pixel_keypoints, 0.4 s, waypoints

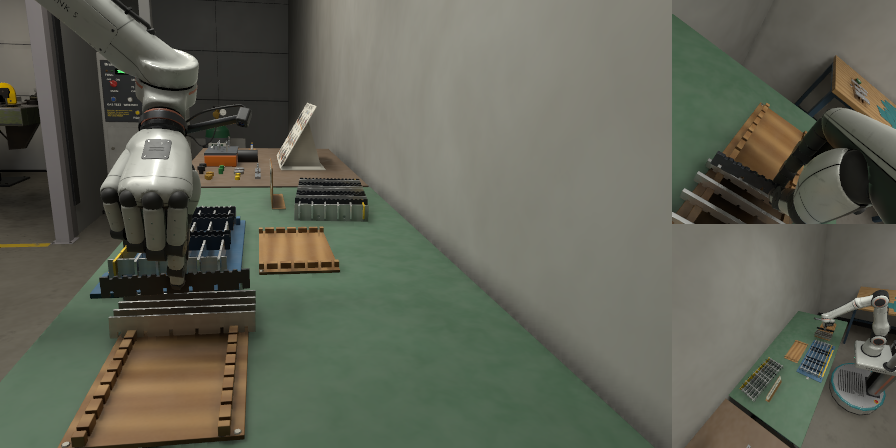R -218 66 684, -2 97 25, 13 25 -96, 0, tips 22 57 176, 24 77 178, 9 63 90, -14 60 80, -31 59 72. Base. Camera 344, 2 -96 -26

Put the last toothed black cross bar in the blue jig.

R336412630338525621335532618t502513495i502485494m500500500r500500500l501500500 B500500500
